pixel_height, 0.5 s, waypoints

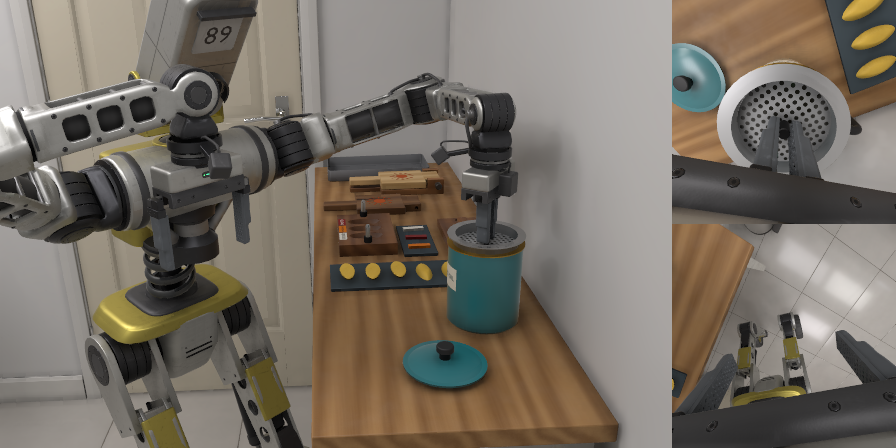R -186 351 838, 0 100 0, -72 0 -70, 110. L 243 441 1075, 0 100 0, 58 0 81, 12. Base. Camera 603, -1 36 93, 100 3 0

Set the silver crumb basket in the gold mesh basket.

R205245252 L484240148500499499513 B500500500
